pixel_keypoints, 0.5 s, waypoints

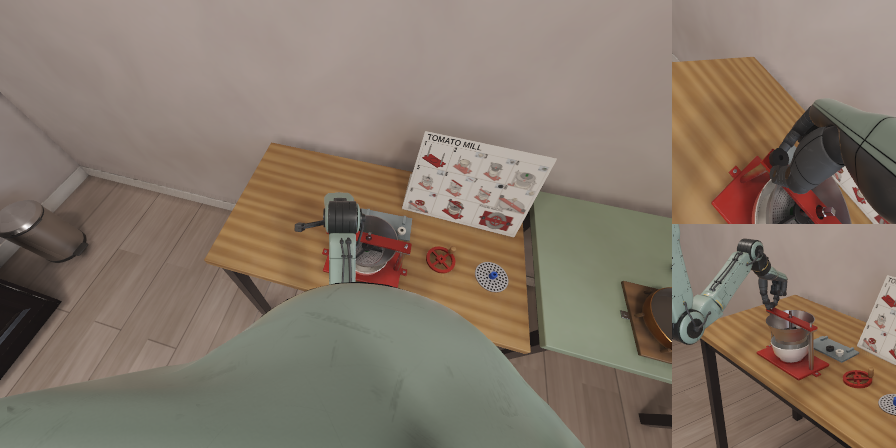R -6 3 866, 0 52 85, 0 -85 52, 13, tips 19 33 148, 21 76 150, 8 54 75, -14 51 68. Camera 941, 0 -52 -85

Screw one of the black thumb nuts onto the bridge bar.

R497467501495504507499498496t503513497i501489497m500500500r500499501
